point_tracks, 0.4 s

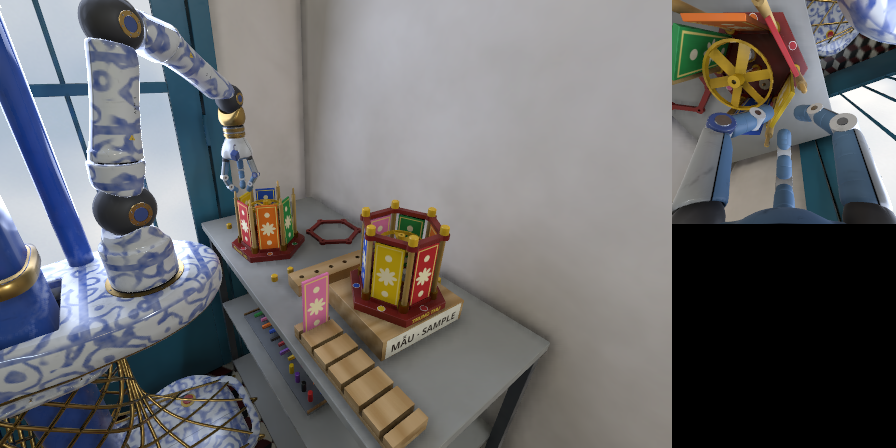R -286 -114 987, 2 91 42, -95 -11 28, 27, tips 0 -22 147, 19 11 146, -19 11 146. Base. Camera 542, 2 -89 -46
0: (235.4, 146.0, 0.936)
1: (248.2, 186.2, 0.980)
2: (234.6, 185.0, 0.993)
3: (0.000, -0.022, 0.147)
4: (0.019, 0.011, 0.146)
5: (-0.019, 0.011, 0.146)
base: (0.000, 0.000, 0.000)

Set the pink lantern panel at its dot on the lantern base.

0: (240.5, 134.0, 0.865)
1: (251.9, 178.0, 0.909)
2: (241.2, 176.7, 0.922)
3: (0.000, -0.017, 0.145)
4: (0.013, 0.007, 0.144)
5: (-0.013, 0.007, 0.144)
